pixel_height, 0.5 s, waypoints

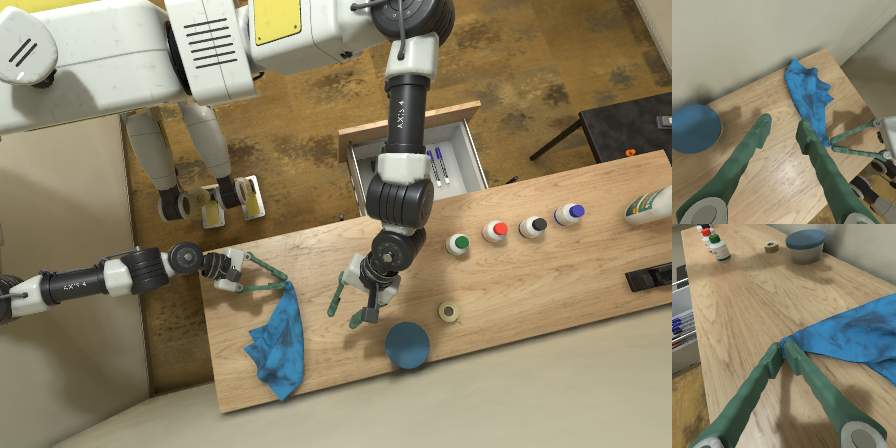R -142 972 67, 81 56 -16, -19 0 -98, 3. L 21 805 -14, -35 81 -48, -88 -10 47, 36. Camera 1238, 0 98 22, 100 0 0

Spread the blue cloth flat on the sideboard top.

R280275259500500500537 L337297406499501502500
